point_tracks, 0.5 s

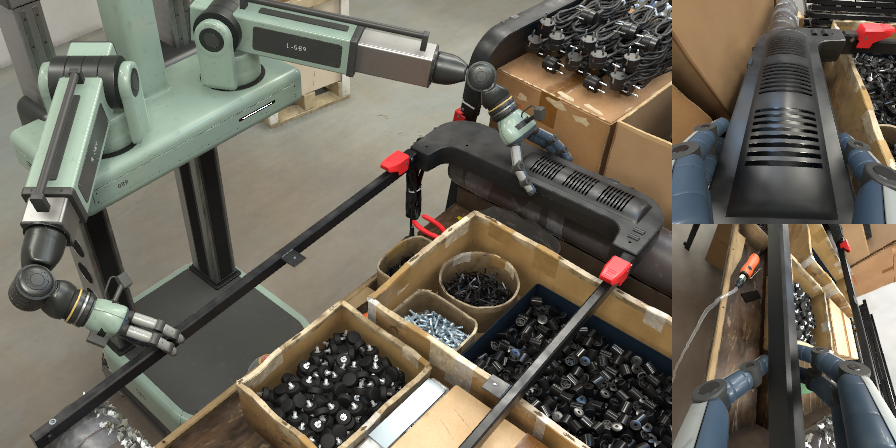R -285 208 1309, 83 43 35, 49 -26 -83, 19, tips 0 -22 146, 12 17 146, -12 11 144. L 443 -108 1605, 57 82 6, -67 51 -54, 118, tips 0 66 146, 12 -67 147, -12 -71 147. Camera 1196, -2 -75 -66
0: (103.6, 317.1, 1.266)
1: (165.7, 345.7, 1.325)
2: (172.7, 342.7, 1.292)
3: (0.000, -0.022, 0.146)
4: (0.012, 0.017, 0.146)
5: (-0.012, 0.011, 0.144)
10: (513.5, 124.8, 1.598)
11: (527.9, 187.7, 1.567)
12: (562.3, 156.5, 1.642)
13: (0.000, 0.066, 0.146)
14: (0.012, -0.067, 0.147)
15: (-0.012, -0.071, 0.147)

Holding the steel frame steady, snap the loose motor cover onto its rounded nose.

0: (102.5, 315.9, 1.266)
1: (161.4, 345.8, 1.341)
2: (175.2, 340.1, 1.276)
3: (0.000, -0.038, 0.145)
4: (0.012, 0.036, 0.146)
5: (-0.012, 0.035, 0.146)
10: (513.6, 118.0, 1.588)
11: (527.0, 182.1, 1.555)
12: (563.5, 149.4, 1.634)
13: (0.000, 0.076, 0.146)
14: (0.012, -0.074, 0.147)
15: (-0.012, -0.074, 0.147)
